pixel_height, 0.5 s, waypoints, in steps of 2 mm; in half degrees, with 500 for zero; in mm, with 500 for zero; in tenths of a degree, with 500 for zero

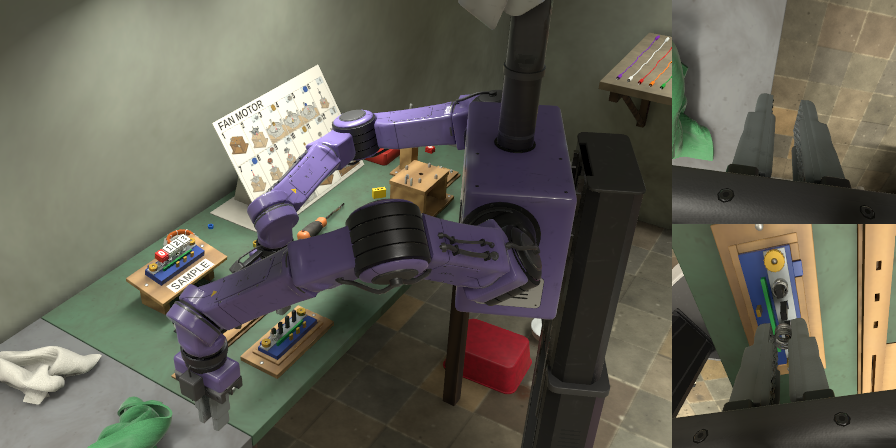R -121 993 1213, 1 100 0, -82 0 57, 14. L -204 956 892, 0 100 0, 82 0 -57, 19. Base. Camera 1916, -1 55 83, 100 1 0

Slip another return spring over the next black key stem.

R279310453500500501487 L213415480 B500500500
